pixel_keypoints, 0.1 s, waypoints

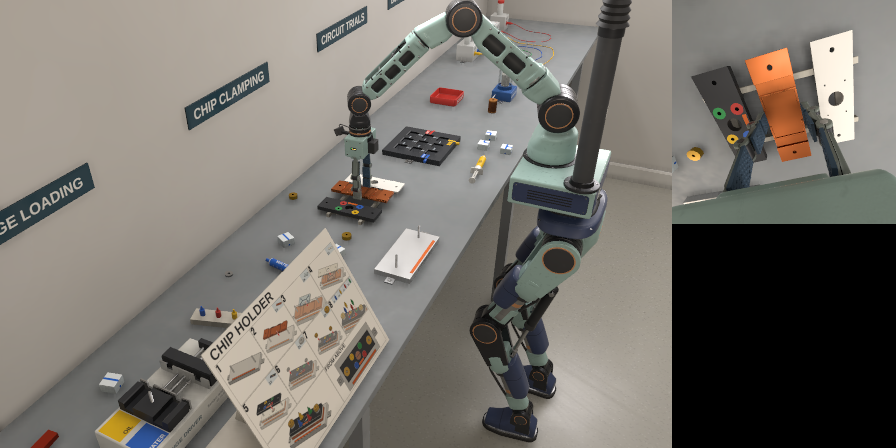R 79 -111 1933, 5 84 55, 44 -51 74, 57. Base. Camera 1011, -4 -84 -55

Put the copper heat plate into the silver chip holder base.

R528373467526437469531420468 B500500500
